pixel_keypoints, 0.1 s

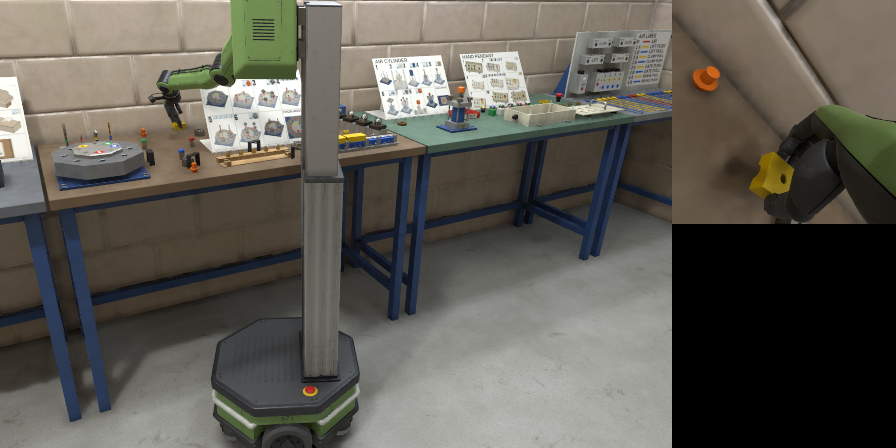R -644 -411 2234, 25 80 55, -48 -39 79, 35, tips 16 20 124, 23 69 125, 6 71 126, -10 41 60. Base. Camera 1472, 3 -91 -41

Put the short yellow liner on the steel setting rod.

R328296491342338495340335490t502529492i498485496m500485495r500501497 B500500500
